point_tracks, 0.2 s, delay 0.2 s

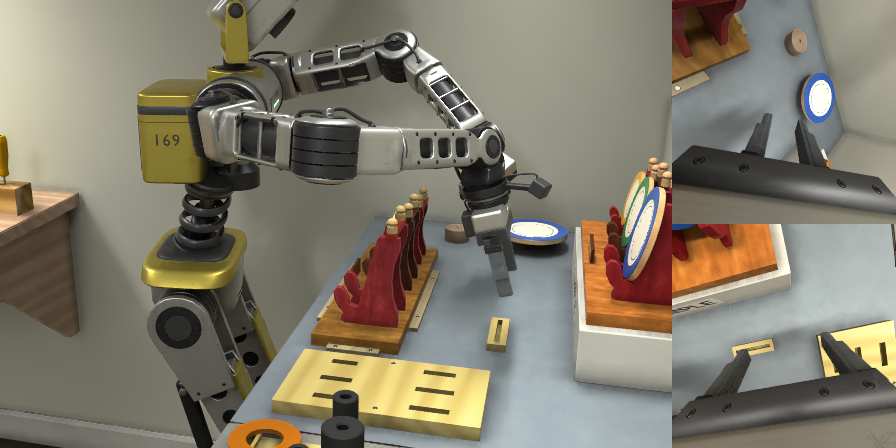R 267 81 1324, 27 93 23, -25 30 -92, 98. L 311 -31 1697, 21 56 80, 74 -62 24, 33. Base. Camera 640, 0 -95 -31
0: (488.2, 202.5, 1.296)
1: (508.4, 261.5, 1.378)
2: (503.4, 288.6, 1.269)
10: (486.1, 171.4, 1.601)
11: (499.3, 199.4, 1.704)
12: (480.7, 216.0, 1.691)
base: (0.000, 0.000, 0.000)

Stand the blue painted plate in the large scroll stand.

0: (488.3, 202.4, 1.296)
1: (508.5, 261.5, 1.378)
2: (503.5, 288.6, 1.269)
10: (495.4, 194.2, 1.640)
11: (510.1, 208.9, 1.748)
12: (497.6, 230.4, 1.737)
